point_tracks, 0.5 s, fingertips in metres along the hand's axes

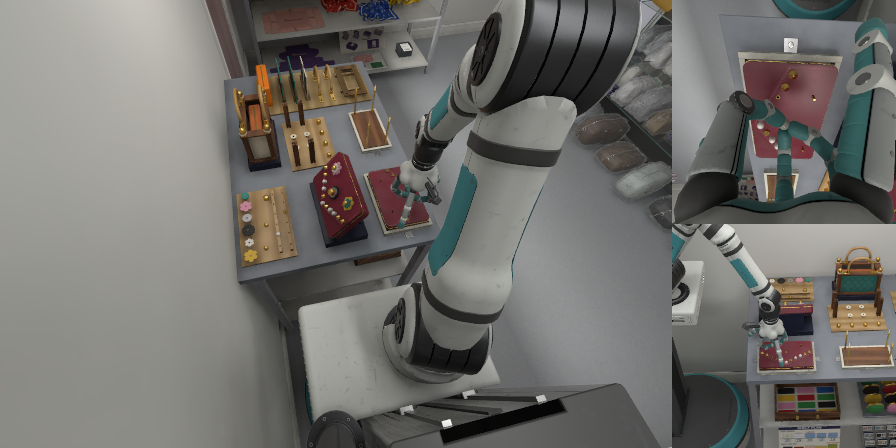R 220 -81 881, 0 50 87, -78 -54 31, 8, tips 0 -12 132, 102 -33 138, 7 10 133, -7 10 133, -102 -33 138. Base. Head -12 60. Camera 825, 0 -50 -87
0: (419.1, 169.2, 0.777)
1: (413.2, 198.2, 0.876)
2: (405.0, 193.3, 0.885)
3 thumb: (0.000, -0.012, 0.132)
4 index: (0.102, -0.033, 0.138)
5 middle: (0.007, 0.010, 0.133)
6 ring: (-0.007, 0.010, 0.133)
7 little: (-0.102, -0.033, 0.138)
base: (0.000, 0.000, 0.000)
head: (-0.207, 1.048)

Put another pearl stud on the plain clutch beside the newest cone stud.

0: (420.5, 176.4, 0.802)
1: (413.9, 203.4, 0.902)
2: (407.1, 199.1, 0.910)
3 thumb: (0.000, -0.010, 0.131)
5 middle: (0.006, 0.009, 0.132)
6 ring: (-0.005, 0.010, 0.132)
7 little: (-0.101, -0.033, 0.139)
